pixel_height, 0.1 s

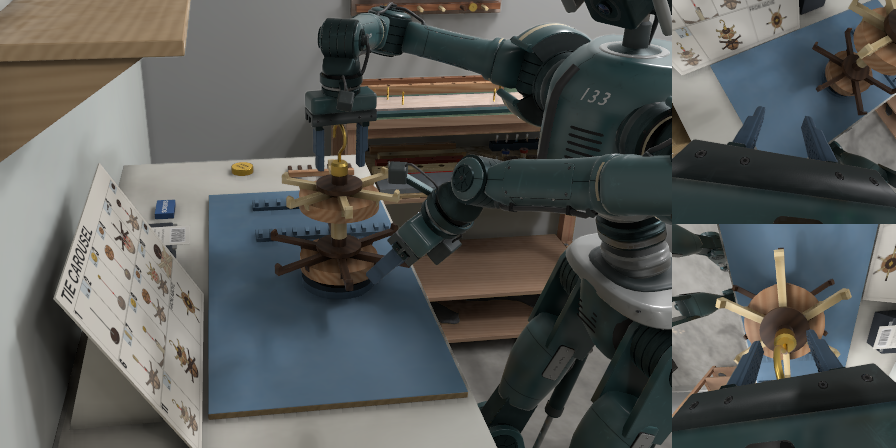R 10 509 1273, 0 100 0, -95 0 -30, 61. L 77 561 1002, -52 78 35, 56 1 83, 52. Base. Camera 756, 0 44 90, 100 -1 0

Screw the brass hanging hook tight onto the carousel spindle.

R339160247500446500500 L386264196 B500500500
